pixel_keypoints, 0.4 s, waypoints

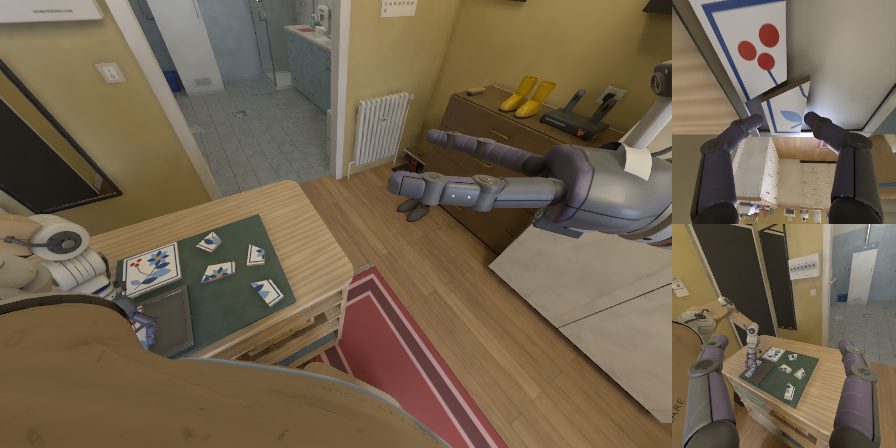R 87 -65 212, -88 -32 36, 48 -51 72, 126, tips 0 -74 146, 0 74 147. L -489 292 542, 8 89 46, 90 -26 35, 48, tips 0 32 146, 0 -33 146. Base. Camera 649, 2 -66 -75

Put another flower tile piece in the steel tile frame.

R752445499 L260632484305675488266697479t500501500i500500500
